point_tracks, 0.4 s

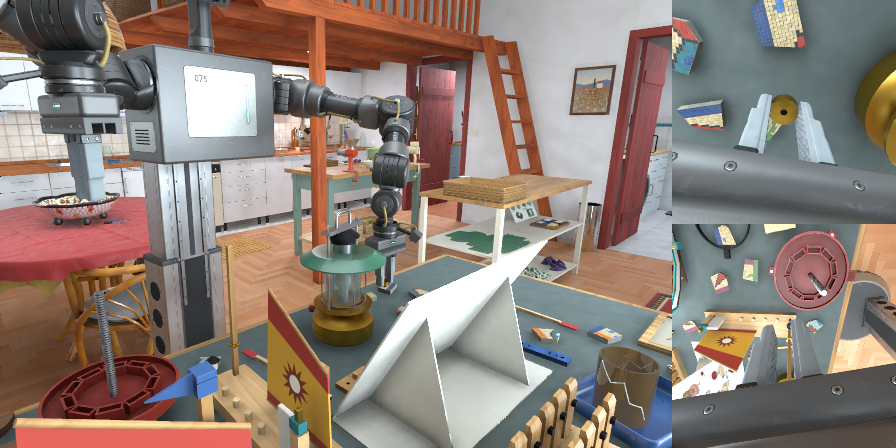R -324 -44 553, 0 97 24, -83 -13 54, 15. L 128 147 1104, 0 97 23, -74 16 -66, 25. Base. Camera 490, 0 -97 -24
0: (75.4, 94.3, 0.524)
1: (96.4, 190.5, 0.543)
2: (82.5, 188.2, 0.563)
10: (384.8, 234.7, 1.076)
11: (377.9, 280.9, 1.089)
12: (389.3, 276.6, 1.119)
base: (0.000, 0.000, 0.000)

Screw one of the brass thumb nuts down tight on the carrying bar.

0: (75.0, 94.2, 0.524)
1: (96.0, 190.4, 0.543)
2: (82.2, 188.1, 0.562)
10: (383.6, 192.3, 1.042)
11: (378.5, 240.5, 1.056)
12: (386.3, 237.0, 1.086)
